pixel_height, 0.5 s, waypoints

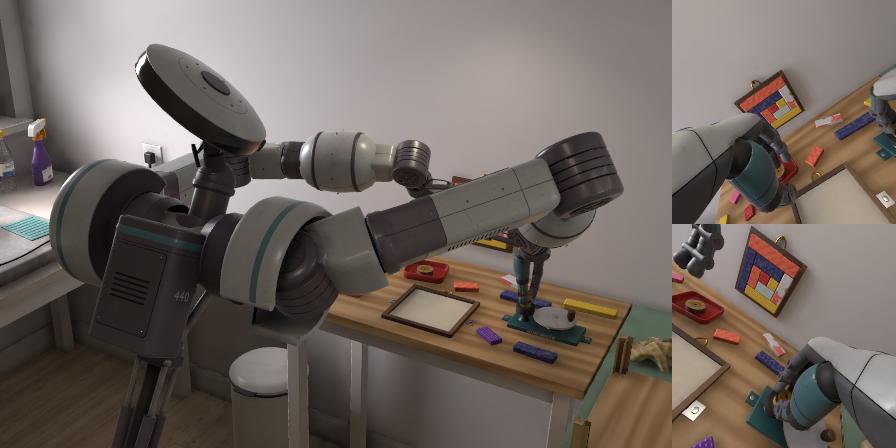R 457 932 1719, -1 100 0, 44 0 90, 13, tips 21 42 153, 34 72 154, 8 77 154. L 254 841 1840, 0 100 0, -53 0 -85, 35, tips 22 -31 154, 33 -86 155, 9 -86 155. Base. Camera 1015, 0 40 92, 100 -1 0

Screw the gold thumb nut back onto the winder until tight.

R524293081500585500487t501515495i499496499m500489496 L436236174500500500501t500500500i500500500m500500500 B500500500
